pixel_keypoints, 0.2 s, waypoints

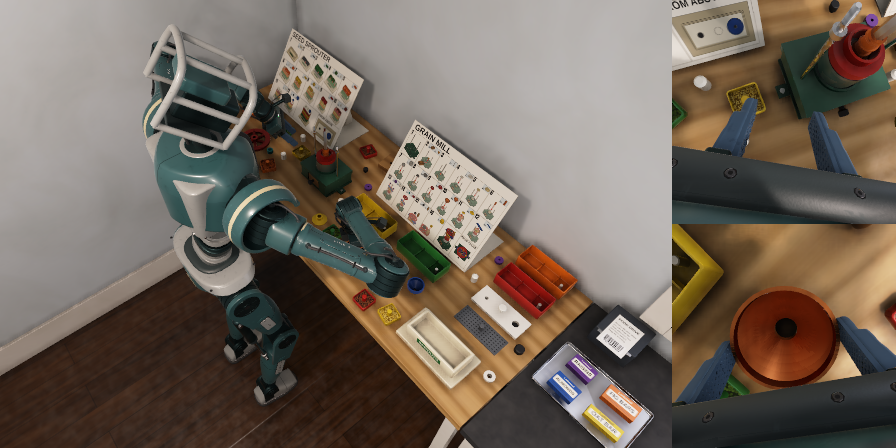R 78 76 1590, 20 57 80, 15 78 -60, 100. L -151 -306 1777, 57 43 70, 15 78 -60, 53. Base. Camera 1371, 0 -61 -79

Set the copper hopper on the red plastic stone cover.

R517502500520514498527557502 L434339500 B500500500
